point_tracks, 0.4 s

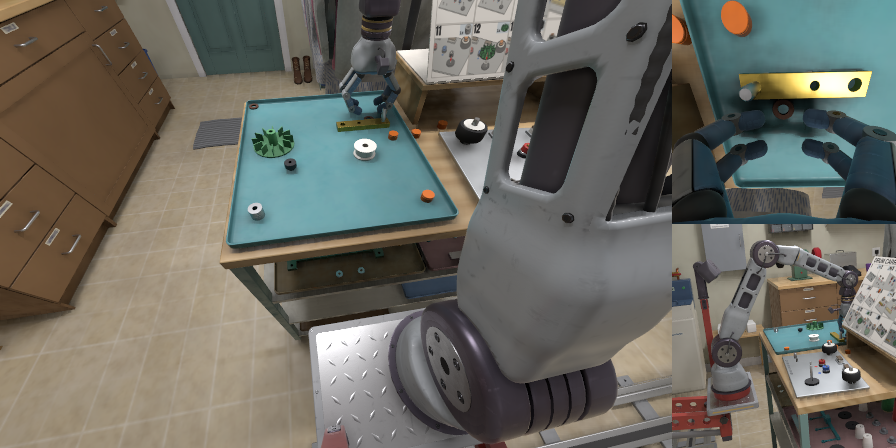R 80 -291 571, 1 59 81, -99 13 -8, 37, tips 18 -26 131, 18 27 131, -18 27 131, -18 -27 131. Base. Camera 317, 0 -58 -81
0: (372.7, 52.3, 0.474)
1: (377.4, 108.0, 0.573)
2: (355.6, 109.9, 0.569)
3: (0.018, -0.026, 0.131)
4: (0.018, 0.027, 0.131)
5: (-0.018, 0.027, 0.131)
6: (-0.018, -0.027, 0.131)
base: (0.000, 0.000, 0.000)

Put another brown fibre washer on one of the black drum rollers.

0: (371.8, 59.8, 0.485)
1: (375.9, 113.2, 0.584)
2: (355.9, 115.0, 0.580)
3: (0.018, -0.025, 0.131)
4: (0.018, 0.025, 0.131)
5: (-0.018, 0.025, 0.131)
6: (-0.018, -0.024, 0.131)
